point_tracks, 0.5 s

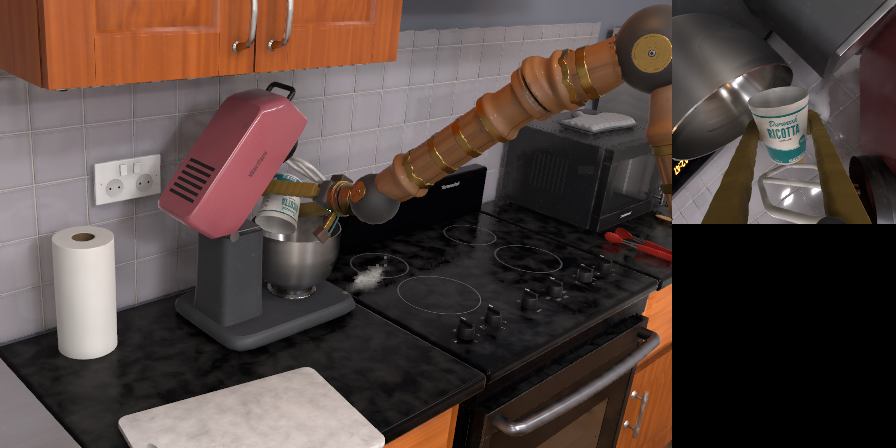R -133 -56 1672, -64 -3 77, -68 -43 -59, 86. Camera 806, 8 -93 -36
0: (308.2, 197.6, 1.580)
1: (291.7, 208.2, 1.703)
2: (256.4, 186.4, 1.641)

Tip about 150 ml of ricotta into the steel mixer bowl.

0: (308.7, 194.2, 1.576)
1: (289.2, 203.8, 1.695)
2: (257.8, 183.5, 1.637)
